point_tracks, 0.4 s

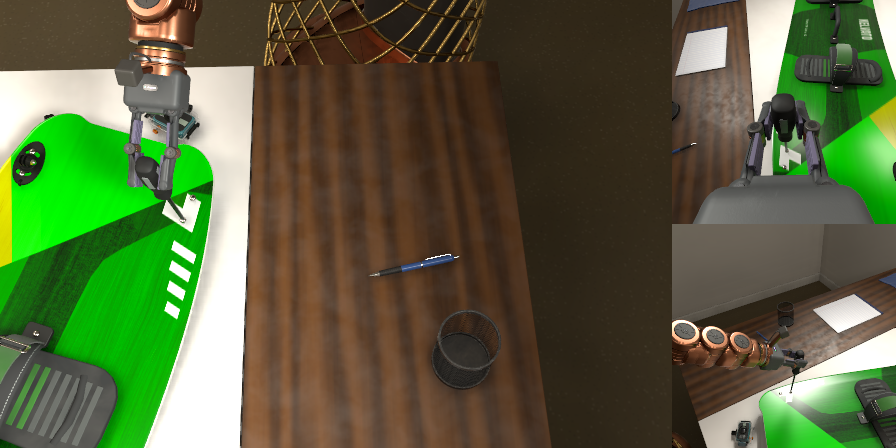R -235 -60 1002, -10 99 8, -99 -10 10, 26. Camera 1082, -1 -46 -89
0: (157.1, 80.5, 0.993)
1: (167.4, 177.3, 1.000)
2: (132.1, 173.8, 1.004)

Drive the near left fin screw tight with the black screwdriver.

0: (155.8, 80.8, 0.995)
1: (156.4, 176.5, 1.004)
2: (140.3, 174.8, 1.006)
